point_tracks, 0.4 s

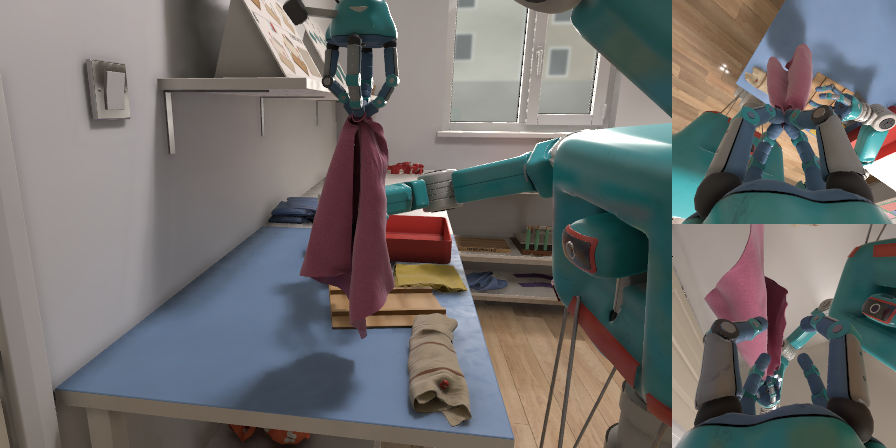R 47 22 750, 24 24 -94, 70 -71 -1, 52, tips 0 -32 123, 32 0 123, 0 33 123, -32 0 123. L 30 -143 582, 0 97 24, -97 -6 25, 4, tips 0 8 119, 8 0 120, 0 -9 120, -8 0 120. Base. Camera 371, 0 -97 -24
0: (345.0, 219.1, 0.863)
1: (348.6, 252.7, 0.751)
2: (379.9, 220.9, 0.750)
3: (0.000, -0.032, 0.123)
4: (0.032, 0.000, 0.123)
5: (0.000, 0.033, 0.123)
6: (-0.032, 0.000, 0.123)
10: (360.5, 3.9, 0.554)
11: (349.9, 108.1, 0.585)
12: (368.6, 108.1, 0.579)
13: (0.000, 0.008, 0.119)
14: (0.008, 0.000, 0.120)
15: (0.000, -0.009, 0.120)
16: (-0.008, 0.000, 0.120)
base: (0.000, 0.000, 0.000)

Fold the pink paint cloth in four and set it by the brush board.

0: (344.9, 219.2, 0.863)
1: (348.5, 252.8, 0.751)
2: (379.8, 221.1, 0.750)
4: (0.032, 0.000, 0.124)
6: (-0.033, 0.000, 0.123)
10: (360.3, 3.9, 0.554)
11: (351.2, 108.2, 0.585)
12: (366.9, 108.2, 0.580)
13: (0.000, -0.004, 0.111)
14: (-0.015, 0.000, 0.103)
15: (0.000, 0.014, 0.104)
16: (0.014, 0.000, 0.104)
